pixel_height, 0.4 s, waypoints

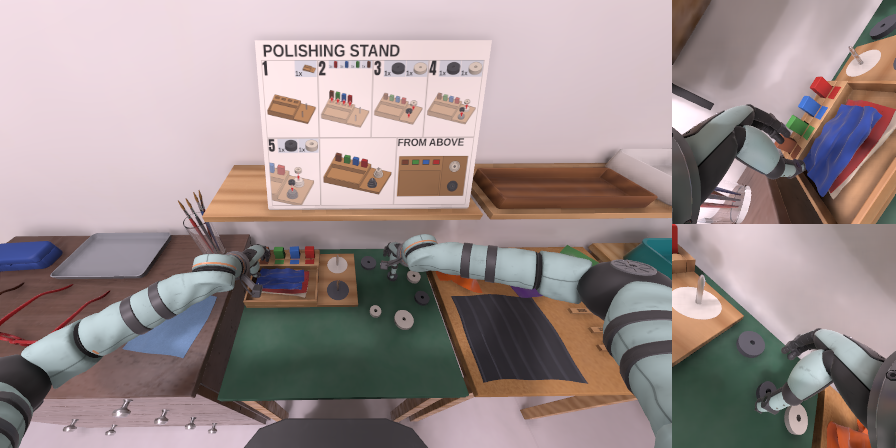R 166 575 414, -10 100 -1, -1 0 100, 70, tips 12 -2 105, 18 81 105, 3 81 105. L -210 528 374, -4 98 21, -24 20 -95, 36, tips 13 -15 105, 18 -63 105, 3 -64 105. Base. Head 0 37. Camera 642, 0 69 72, 100 0 0

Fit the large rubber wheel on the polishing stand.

R371258043501500499501t500500500i500500500m500500500 L265279118502527490501t500501500i500500500m500500500 B500500500
